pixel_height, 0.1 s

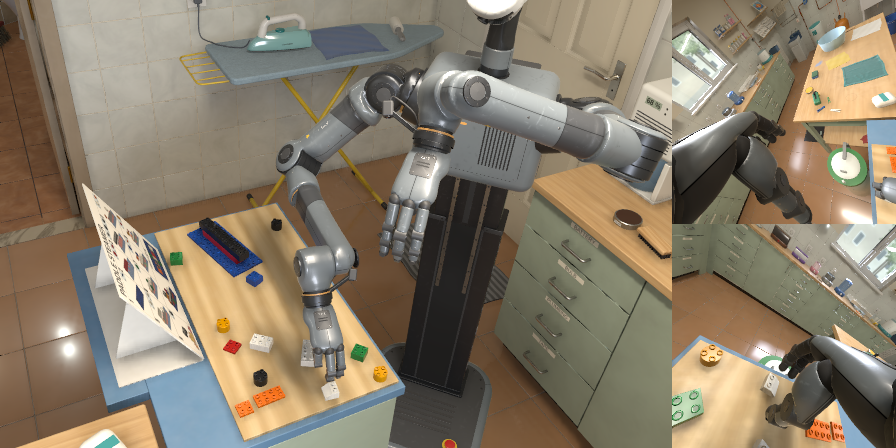R 43 1108 929, 1 100 1, 25 0 -97, 52, tips 17 12 124, 27 81 124, 6 81 125, -13 41 67. L 140 653 826, 0 100 0, 35 0 94, 96, tips 17 13 122, 29 -106 123, 6 -107 125, -18 -107 121. Camera 1191, 3 62 79, 100 -5 0

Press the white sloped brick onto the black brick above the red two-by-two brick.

R335371075500493500499t500500500i500500500m500500500r500500499 L401228538500500500500
